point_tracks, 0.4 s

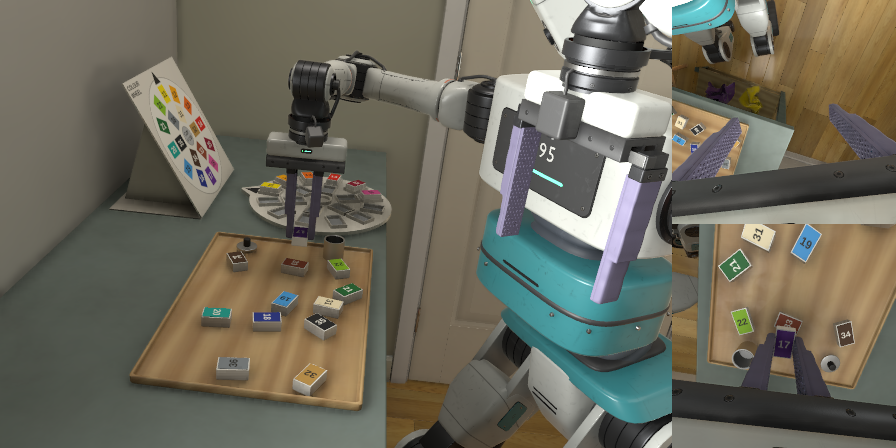R -61 11 1102, -9 91 41, -100 -9 -3, 26. L 214 29 622, -8 90 42, 40 41 -82, 128. Base. Camera 551, 8 -91 -41
0: (304.9, 163.9, 1.054)
1: (312.9, 230.4, 1.103)
2: (286.6, 228.0, 1.102)
10: (582.8, 134.7, 0.572)
11: (609.6, 290.2, 0.562)
12: (505.5, 221.4, 0.682)
base: (0.000, 0.000, 0.000)

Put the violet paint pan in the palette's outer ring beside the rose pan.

0: (332.4, 149.6, 1.137)
1: (337.5, 209.6, 1.196)
2: (317.1, 211.9, 1.178)
10: (582.6, 134.3, 0.572)
11: (609.6, 289.7, 0.561)
12: (505.4, 221.2, 0.682)
